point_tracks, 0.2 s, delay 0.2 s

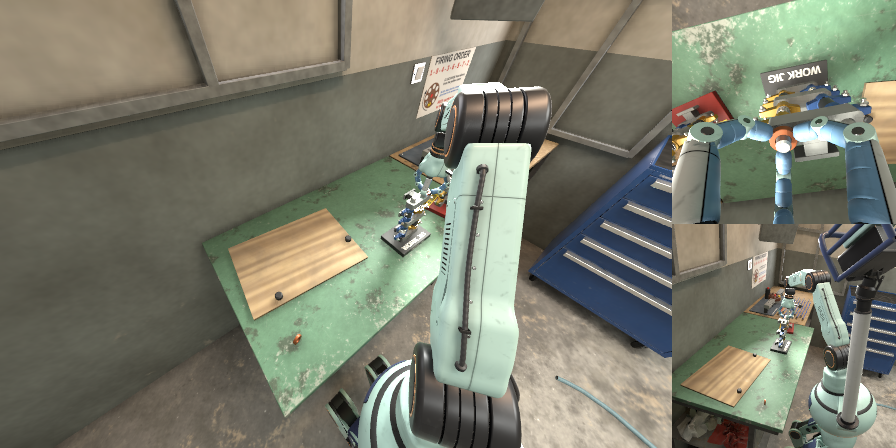R 312 -107 780, 0 70 72, -100 -4 4, 26, tips 0 -22 132, 17 10 133, -18 10 132. Base. Head -37 47. Camera 709, 0 -69 -73
0: (435.6, 161.7, 0.694)
1: (431.3, 192.6, 0.780)
2: (417.9, 192.2, 0.781)
3: (0.000, -0.022, 0.132)
4: (0.017, 0.010, 0.133)
5: (-0.018, 0.010, 0.132)
base: (0.000, 0.000, 0.000)
head: (-0.652, 0.815)

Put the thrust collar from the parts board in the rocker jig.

0: (435.6, 161.6, 0.694)
1: (433.4, 192.6, 0.779)
2: (415.8, 192.1, 0.781)
3: (0.000, -0.029, 0.133)
4: (0.025, 0.014, 0.133)
5: (-0.025, 0.014, 0.132)
